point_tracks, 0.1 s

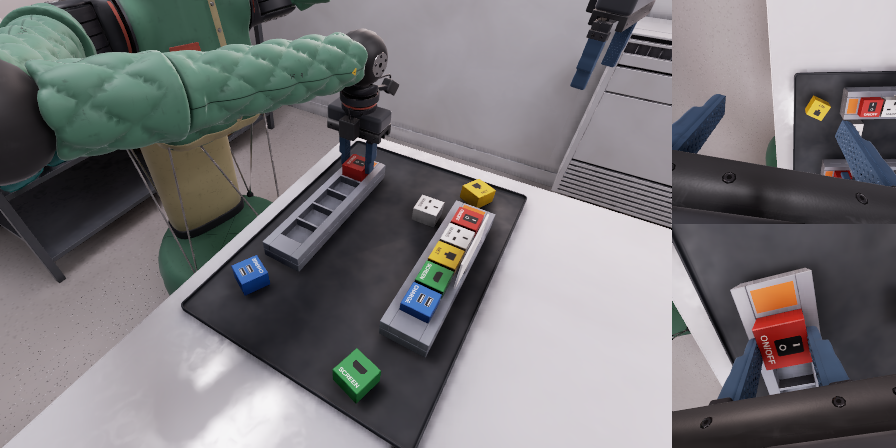R 43 -124 805, 1 72 70, 84 37 -39, 44. L 416 -248 640, 1 72 70, -72 48 -49, 110. Camera 538, -1 -72 -70
0: (358.2, 106.5, 0.722)
1: (343.0, 156.7, 0.818)
2: (370.3, 166.4, 0.793)
10: (634.2, -17.7, 0.556)
11: (578.2, 80.2, 0.608)
12: (611.2, 56.3, 0.672)

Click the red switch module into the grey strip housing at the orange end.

0: (357.9, 113.1, 0.731)
1: (344.8, 162.6, 0.825)
2: (367.6, 170.9, 0.804)
10: (634.1, -17.8, 0.556)
11: (578.1, 80.2, 0.608)
12: (611.2, 56.2, 0.672)
